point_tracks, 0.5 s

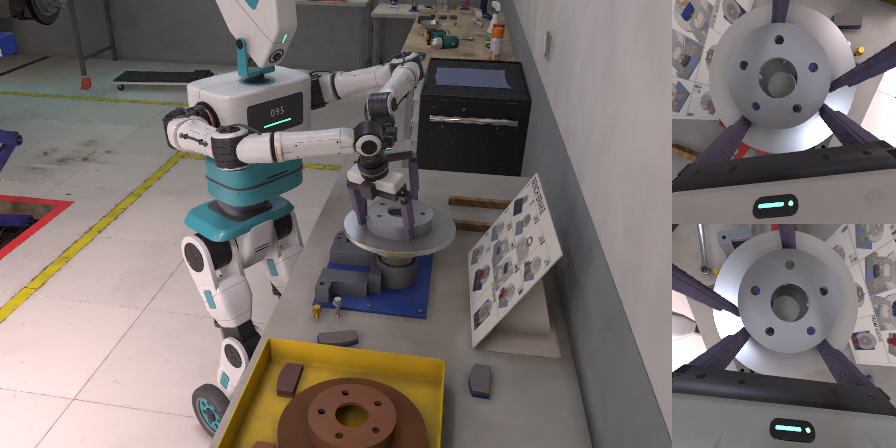R 119 7 1517, 19 74 65, 79 27 -55, 128. L 139 -45 1616, 10 97 22, -95 16 -27, 128. Base. Camera 909, 0 -88 -47
0: (376.9, 187.4, 1.440)
1: (359.5, 217.5, 1.558)
2: (410.6, 234.5, 1.477)
10: (385.0, 159.4, 1.590)
11: (361.9, 210.1, 1.597)
12: (415.2, 201.3, 1.636)
base: (0.000, 0.000, 0.000)

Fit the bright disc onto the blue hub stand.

0: (376.7, 187.9, 1.464)
1: (360.5, 214.3, 1.587)
2: (411.8, 230.5, 1.511)
10: (380.1, 164.3, 1.589)
11: (358.3, 215.2, 1.586)
12: (411.8, 207.0, 1.622)
